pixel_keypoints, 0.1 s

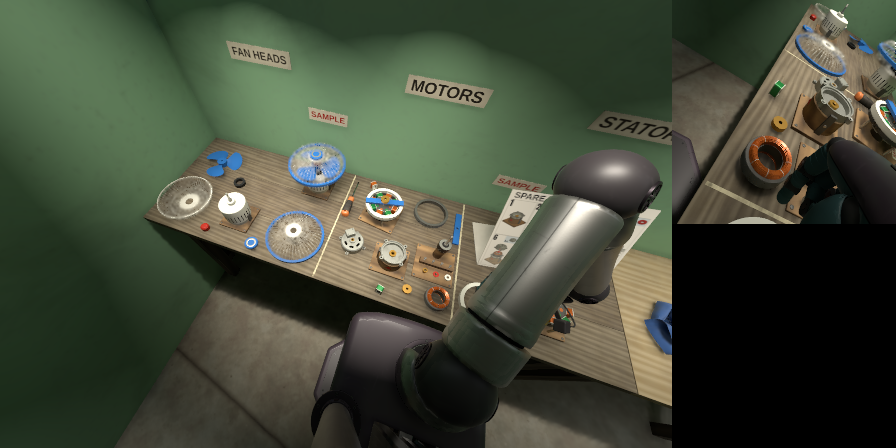R 448 232 743, -4 59 80, -91 -36 22, 15, tips 15 26 124, 15 68 125, 6 44 74, -10 40 65, -21 39 59. Base. Camera 873, 0 -52 -85

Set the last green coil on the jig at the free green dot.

R643582510631610509617601513t500500500i500499500m500500500r500500501l501500501 B500500500
